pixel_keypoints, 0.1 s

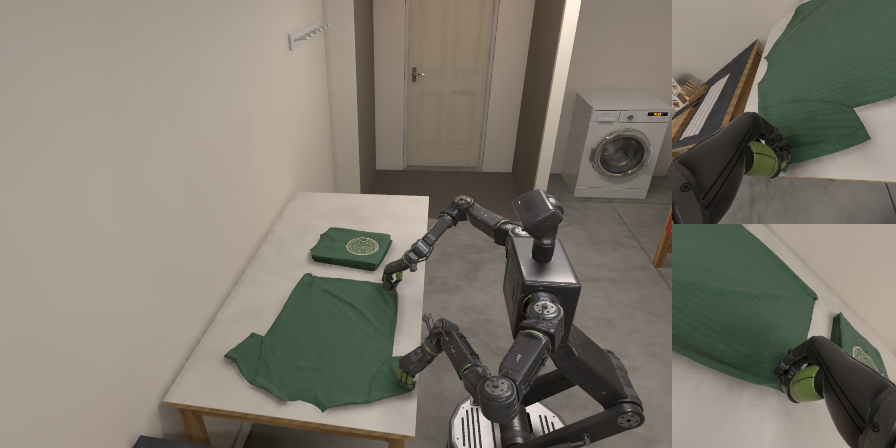R 239 267 1920, 4 87 50, -97 -9 22, 0, tips 14 48 120, 23 58 125, 3 58 124, -13 53 122, -28 55 109. L 240 509 1487, 4 88 48, 97 -15 20, 0, tips 15 -48 121, 19 -59 126, 4 -57 125, -12 -52 122, -27 -54 109. Base. Camera 1201, -6 -87 -49

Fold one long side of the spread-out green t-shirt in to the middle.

R557556498559591498554590498t505523487i497482492m501491496r500499500l500500500 L574688498t504477487i500521491m501509496r500500500l500499500
